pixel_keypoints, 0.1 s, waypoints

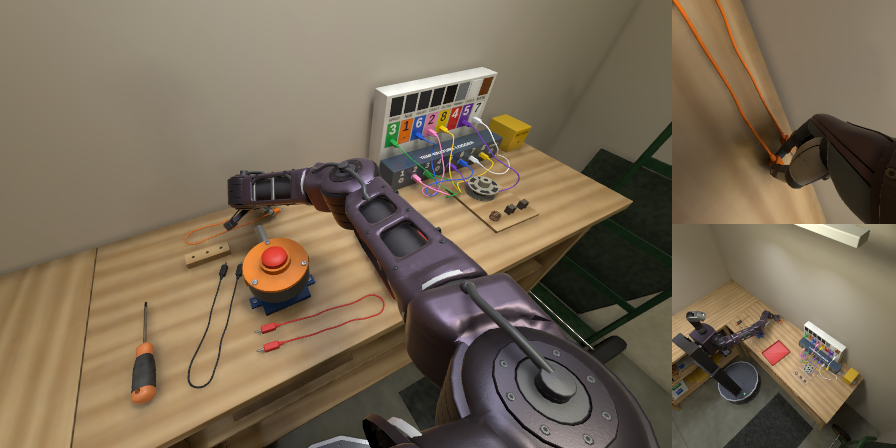R -178 -36 768, 39 45 80, -52 -62 59, 1, tips 13 29 104, 15 49 105, 5 37 56, -8 34 50, -18 33 45. Base. Head -37 46. Camera 544, 0 -69 -72

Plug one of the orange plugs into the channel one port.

R405437487435476492433471486t502518494i502482493m500500499r500500499l500501498 B500500500
